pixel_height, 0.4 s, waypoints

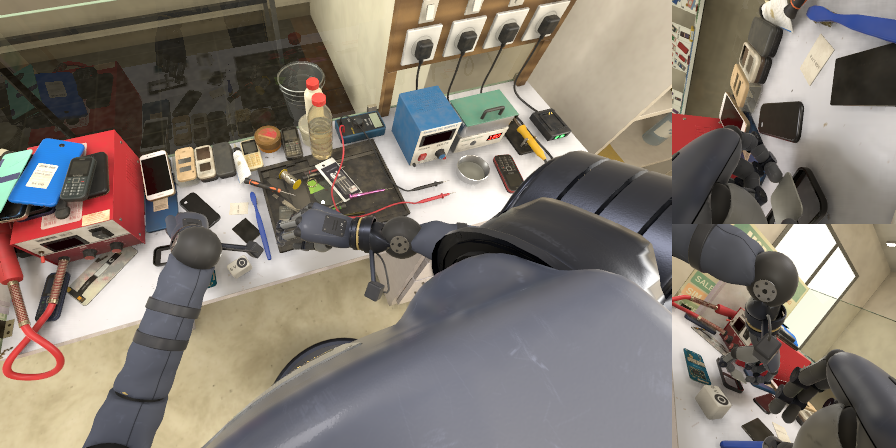R -90 575 260, -63 77 14, -75 -64 16, 18, tips 15 30 124, 24 63 125, 7 63 125, -10 40 66, -22 39 59. L -321 640 278, -48 87 -12, 19 -3 -98, 20, tips 16 -21 107, 17 -70 108, 6 -44 68, -10 -41 60, -21 -40 55. Base. Head -35 62. Camera 661, 0 89 46, 100 0 0

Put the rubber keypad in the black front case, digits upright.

R290241086500500500501t500500500i500500500m500500500r500500500l500500500 L192248008500500500497t500498499i501504499m500500500r500500500l500500500 B500500500
